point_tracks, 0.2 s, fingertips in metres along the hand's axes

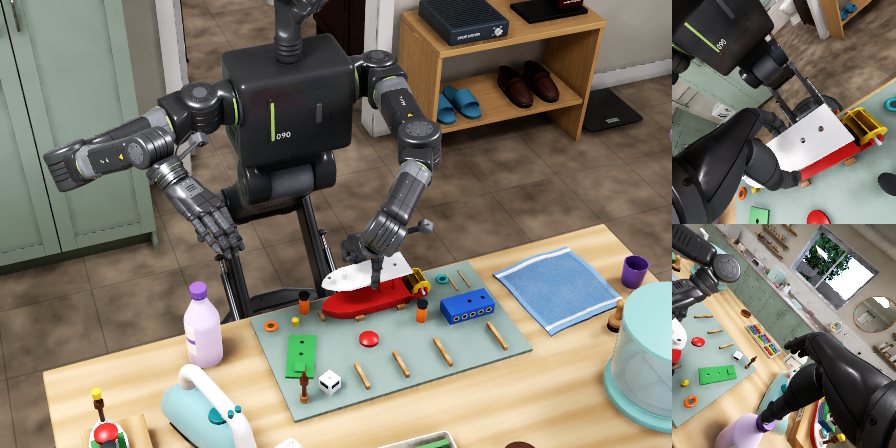R -224 34 1726, 24 87 42, 69 15 -70, 96, tips 15 -12 123, 21 106 124, 4 106 125, -13 107 122, -28 104 102. L 67 102 1945, -1 76 64, 37 60 -71, 63, tips 15 -8 124, 24 -86 125, 6 -86 125, -10 -43 56, -22 -42 51. Base. Camera 1429, 1 -77 -64
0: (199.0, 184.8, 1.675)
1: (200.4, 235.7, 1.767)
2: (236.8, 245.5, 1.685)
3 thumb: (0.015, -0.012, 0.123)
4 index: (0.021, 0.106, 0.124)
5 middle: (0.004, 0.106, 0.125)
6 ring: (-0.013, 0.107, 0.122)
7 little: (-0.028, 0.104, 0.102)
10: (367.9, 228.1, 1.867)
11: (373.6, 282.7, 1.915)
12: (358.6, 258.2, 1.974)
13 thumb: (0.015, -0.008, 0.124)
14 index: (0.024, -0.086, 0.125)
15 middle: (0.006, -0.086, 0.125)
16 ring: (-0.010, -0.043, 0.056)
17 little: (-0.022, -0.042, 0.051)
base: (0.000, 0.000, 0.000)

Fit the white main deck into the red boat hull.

0: (199.1, 184.9, 1.675)
1: (200.4, 235.7, 1.767)
2: (236.8, 245.6, 1.685)
10: (368.5, 228.6, 1.871)
11: (372.2, 281.4, 1.922)
12: (360.1, 261.4, 1.971)
13 thumb: (0.016, -0.029, 0.122)
14 index: (0.023, -0.075, 0.125)
15 middle: (0.006, -0.075, 0.124)
16 ring: (-0.010, -0.044, 0.056)
